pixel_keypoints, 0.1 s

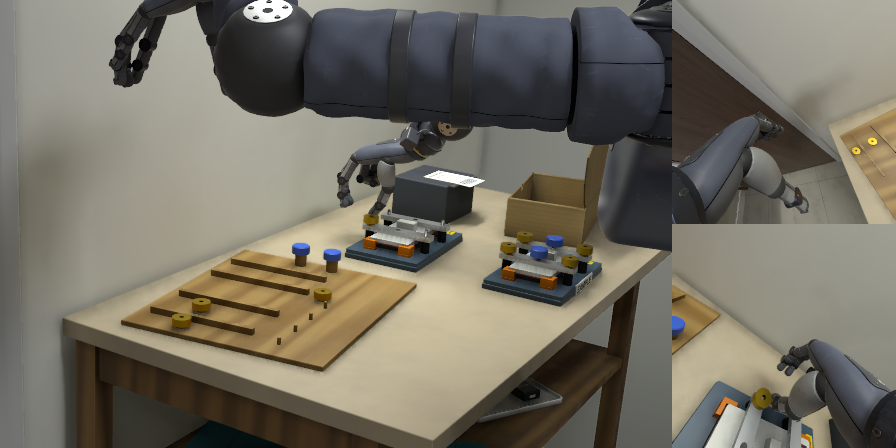R 43 -32 1879, -24 89 38, -84 -39 38, 35, tips 15 23 124, 24 74 126, 6 74 126, -10 41 66, -21 39 59. L -176 -163 1262, -6 96 29, 95 14 -27, 96, tips 15 12 123, 21 -106 124, 4 -106 125, -13 -107 122, -28 -104 102. Base. Camera 578, 6 -96 -29

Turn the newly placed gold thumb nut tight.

R548377491544487491514466492t501497500r500500499l500500500 L345131500 B500500500
